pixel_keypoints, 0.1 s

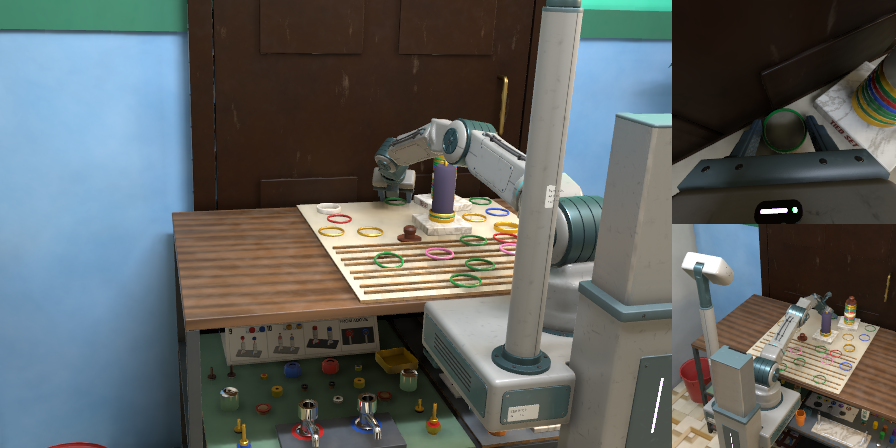R 169 -75 2086, 12 45 88, 98 8 -17, 64. Base. Camera 599, 3 -95 -31

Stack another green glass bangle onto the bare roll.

R557407489548439490574443488 B500500500
